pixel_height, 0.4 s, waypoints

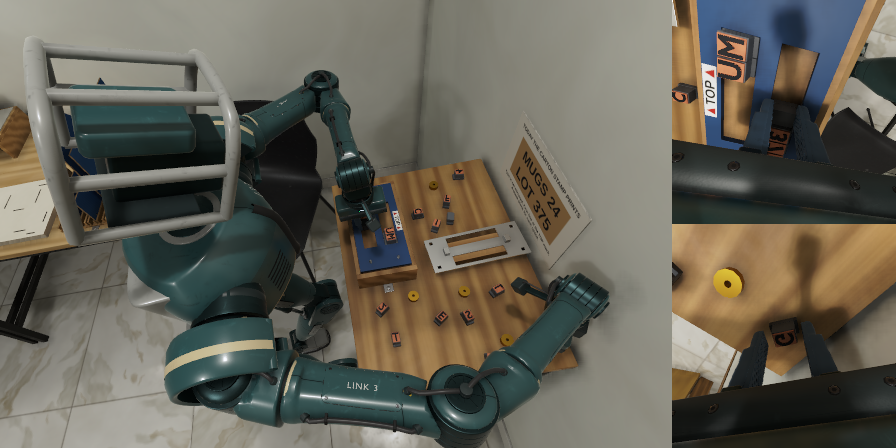R 334 822 211, 4 100 -2, 48 0 88, 37. L -29 769 486, 7 100 6, -99 7 -12, 23. Base. Camera 856, -12 84 54, 99 14 0

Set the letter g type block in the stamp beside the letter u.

R541334023500499500477 L365223086500500500512 B500500500
